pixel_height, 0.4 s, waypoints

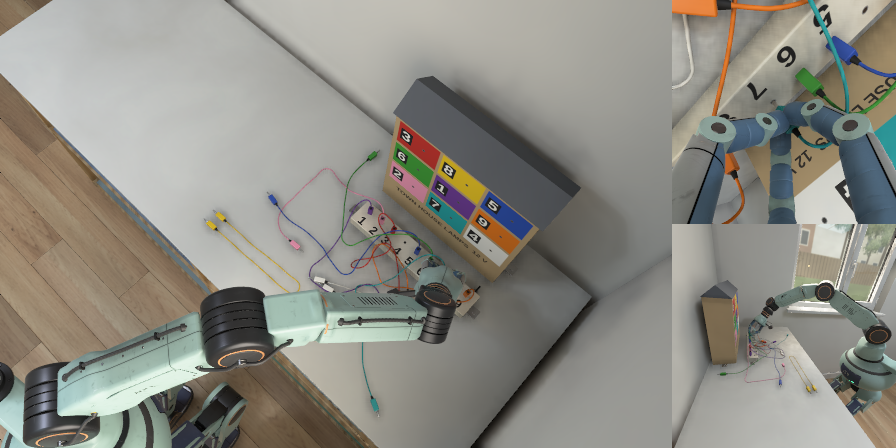R 240 1226 391, 25 79 57, 31 -62 72, 1, tips 0 -3 143, 10 2 146, -11 3 146. Base. Camera 1284, 1 92 38, 100 -1 0

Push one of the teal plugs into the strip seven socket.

R440273054500500500505t500509494i478491485m522491486
